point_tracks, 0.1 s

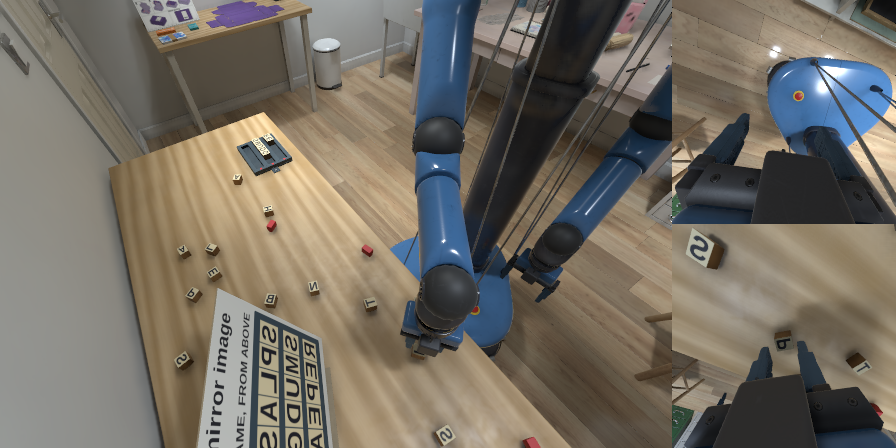R 170 234 599, 6 62 78, -95 -21 24, 38. L 538 177 881, 6 63 77, -67 -55 50, 94. Base. Camera 1448, -6 -63 -77
0: (433.1, 319.1, 0.505)
1: (436.5, 346.8, 0.592)
2: (406.7, 337.7, 0.606)
10: (540.2, 261.9, 0.788)
11: (502.5, 271.7, 0.909)
12: (541.0, 297.3, 0.852)
base: (0.000, 0.000, 0.000)

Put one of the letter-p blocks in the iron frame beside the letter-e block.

0: (431.4, 322.6, 0.517)
1: (434.7, 349.6, 0.603)
2: (405.5, 340.7, 0.617)
10: (540.2, 261.9, 0.788)
11: (502.5, 271.6, 0.909)
12: (540.9, 297.3, 0.852)
